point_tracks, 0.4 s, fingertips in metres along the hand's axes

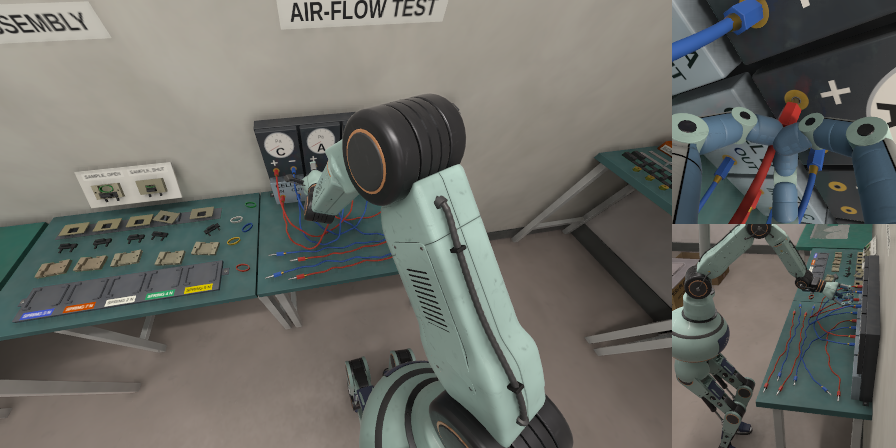R -72 -178 786, -12 -55 83, 77 -58 -27, 0, tips 0 -10 133, 1 0 128, -9 6 134. Base. Head -10 54. Camera 693, 0 -59 -81
0: (316.3, 186.4, 0.687)
1: (312.4, 174.0, 0.789)
2: (316.6, 170.4, 0.783)
3 thumb: (0.000, -0.010, 0.133)
4 index: (0.001, 0.000, 0.128)
5 middle: (-0.009, 0.006, 0.134)
base: (0.000, 0.000, 0.000)
head: (-0.175, 0.943)

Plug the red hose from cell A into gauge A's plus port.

0: (315.6, 181.4, 0.699)
1: (309.3, 171.8, 0.804)
2: (318.4, 164.0, 0.792)
3 thumb: (0.000, 0.013, 0.112)
4 index: (-0.020, -0.011, 0.104)
5 middle: (0.021, -0.012, 0.099)
head: (-0.177, 0.940)
